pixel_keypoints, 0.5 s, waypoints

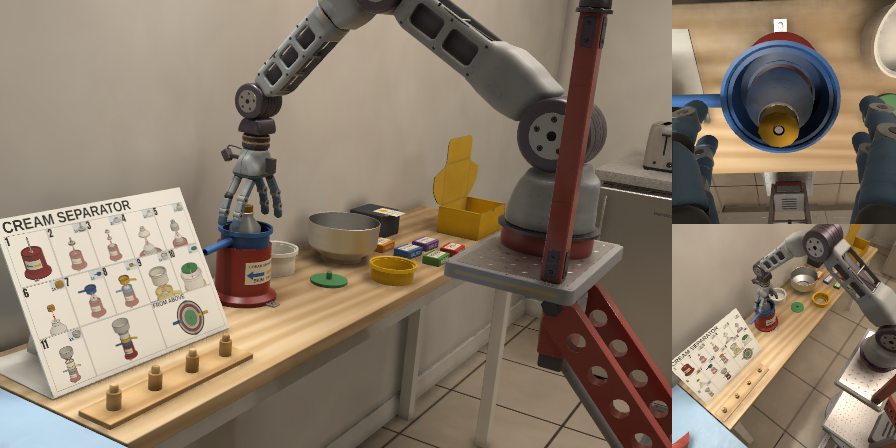R -185 -18 1766, -9 96 25, 53 -17 83, 126, tips 18 -74 146, 18 74 147, -18 74 147, -18 -74 147. Base. Camera 624, 8 -97 -25

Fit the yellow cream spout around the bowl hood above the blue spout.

R465375508432457518476446512i500499500m500499500r500500500 B500499500
